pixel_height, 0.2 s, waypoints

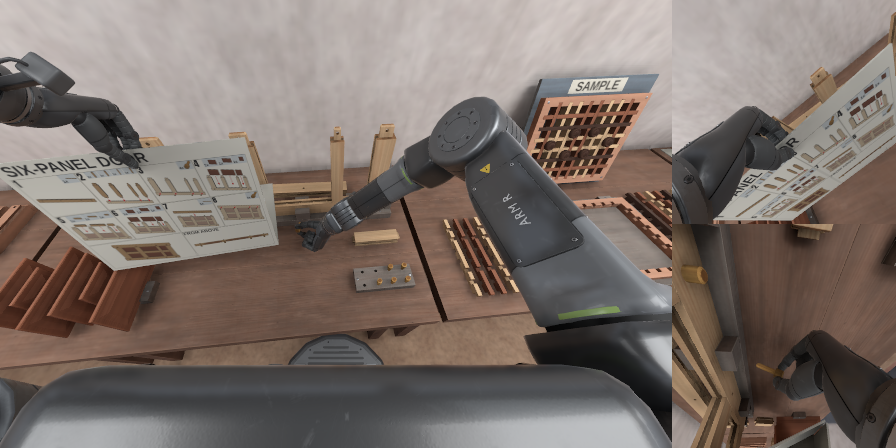R -114 599 394, -88 30 36, 19 93 -30, 4, tips 15 33 125, 16 58 126, 7 45 63, -10 42 56, -22 42 51. L -371 266 330, 0 100 0, 2 0 -100, 0, tips 16 -41 125, 22 -54 125, 5 -52 125, -12 -50 121, -28 -51 109. Base. Head 0 55. Camera 676, 0 82 57, 100 0 0

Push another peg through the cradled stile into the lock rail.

R294228078507496496496t501509498i502491497m500500500r500500500l500500500 L131158411499500499501t500475489i498515494m500508495r500503498l501501500 B500500500
